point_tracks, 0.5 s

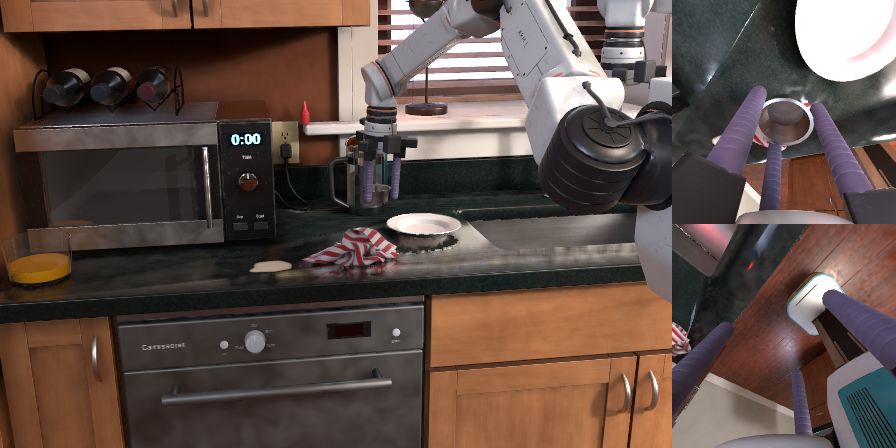R 497 -155 1278, 2 96 28, 99 -5 12, 116. L 87 -66 1546, -5 95 31, 100 4 3, 61. Camera 1401, -2 -96 -28
0: (620.2, 67.3, 1.244)
1: (577.7, 137.6, 1.270)
2: (649.9, 134.6, 1.286)
10: (379.0, 137.5, 1.509)
11: (394.0, 193.3, 1.547)
12: (356.4, 191.7, 1.545)

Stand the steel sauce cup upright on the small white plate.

0: (620.6, 67.4, 1.244)
1: (578.0, 137.7, 1.270)
2: (650.2, 134.7, 1.286)
10: (419.9, 137.8, 1.573)
11: (431.2, 190.9, 1.614)
12: (399.8, 190.4, 1.605)
